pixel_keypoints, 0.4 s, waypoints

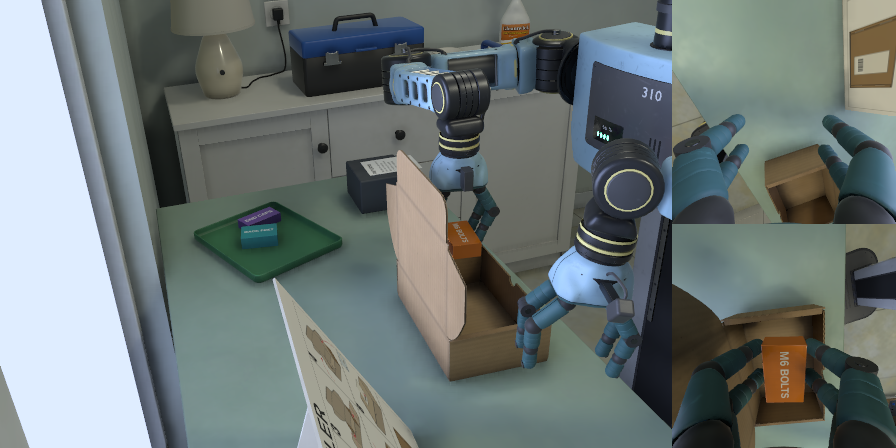R 191 9 1104, 6 88 47, 99 -12 8, 39, tips 19 -28 131, 19 28 131, -19 28 131, -19 -27 131. L 267 148 810, -12 88 46, -99 -11 -3, 80, tips 19 48 131, 19 -48 131, -19 -48 131, -19 47 131. Base. Camera 661, -6 -88 -46

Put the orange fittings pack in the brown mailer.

R645451423627565425656557428t500509498i500485496m500485496r500515496 L758557500688683500769696500t500499500i500501500m500501500r500500500 B500500500
